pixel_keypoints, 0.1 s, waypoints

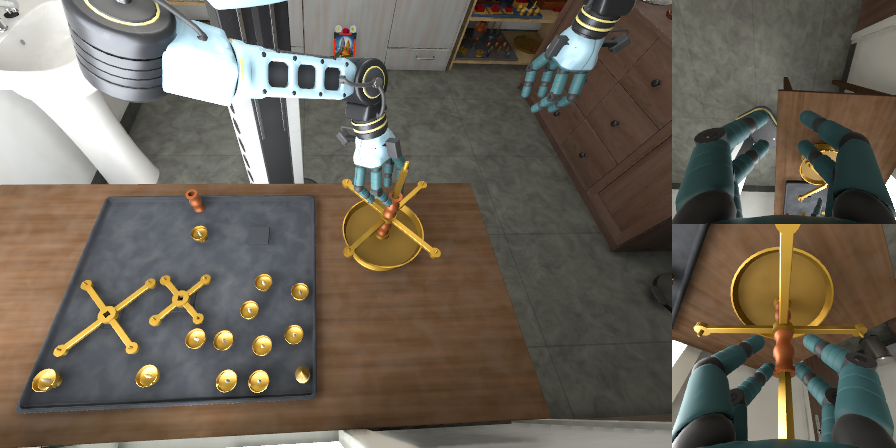R 101 -66 623, 29 72 63, 67 -62 40, 39, tips 18 -28 131, 19 28 131, -19 19 134, -19 -18 134. L 426 -261 641, -5 53 85, 9 85 -52, 32, tips 19 24 131, 19 -24 131, -19 -24 131, -19 24 131. Base. Camera 686, 5 -52 -85

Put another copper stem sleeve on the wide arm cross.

R535373506538466503557438507i500500500m500488497r500512496 L744223500708326498696299503i500499500m500500500r500501500 B500500501
